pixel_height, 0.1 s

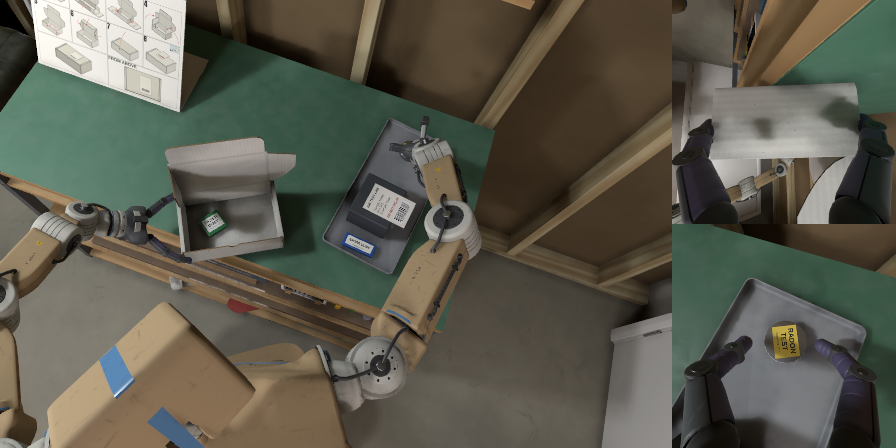R 317 1183 689, 3 82 57, 100 0 -7, 74, tips 0 -46 146, 0 45 147. L -257 1188 439, 83 54 17, -20 0 98, 126, tips 0 85 138, 0 -83 140. Base. Camera 1230, 9 93 36, 100 -9 0

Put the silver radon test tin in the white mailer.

R409148031501500499501t500500500i500500500 L185227041500500500500t500479508i500534510 B500500500
